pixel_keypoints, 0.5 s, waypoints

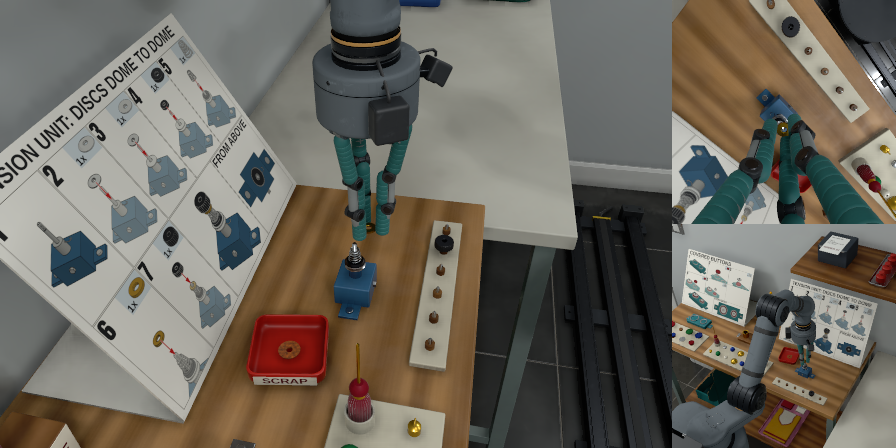R 37 -2 661, 5 77 63, 97 11 -21, 16. Camera 529, -4 -77 -63

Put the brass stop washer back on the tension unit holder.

R515387518505516515530520517
